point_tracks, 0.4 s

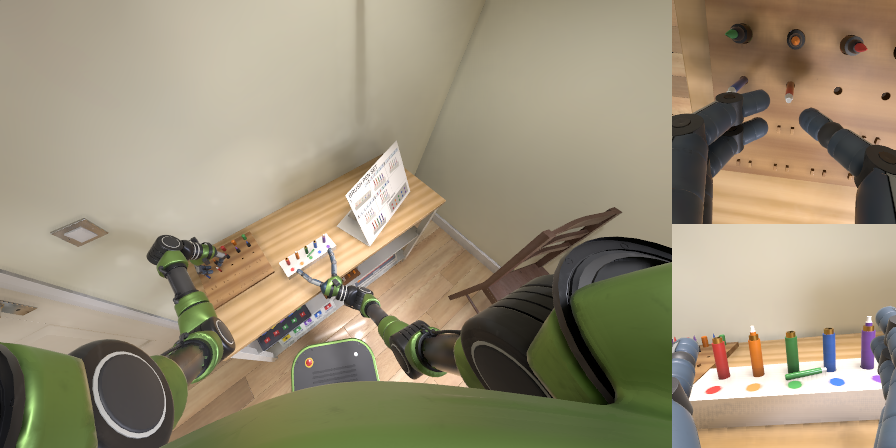R -82 152 902, -58 -79 20, 80 -50 33, 126, tips 0 -75 146, 12 74 147, -12 74 147. L -493 172 908, -9 55 83, 80 -45 39, 22, tips 0 20 145, 12 -19 147, -12 -19 146. Base. Camera 939, 0 -54 -84
0: (331.8, 286.1, 0.878)
1: (299.1, 271.2, 0.878)
2: (329.3, 251.0, 0.926)
3: (0.000, -0.075, 0.146)
4: (0.012, 0.074, 0.147)
5: (-0.012, 0.074, 0.147)
10: (201.4, 252.6, 0.808)
11: (218.5, 262.9, 0.916)
12: (208.1, 268.3, 0.900)
13: (0.000, 0.020, 0.145)
14: (0.012, -0.019, 0.147)
15: (-0.012, -0.019, 0.146)
base: (0.000, 0.000, 0.000)

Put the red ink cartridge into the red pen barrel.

0: (331.8, 286.1, 0.878)
1: (299.1, 271.2, 0.878)
2: (329.3, 251.0, 0.925)
10: (202.0, 252.4, 0.808)
11: (218.9, 262.7, 0.916)
12: (208.5, 268.1, 0.900)
14: (0.012, -0.020, 0.147)
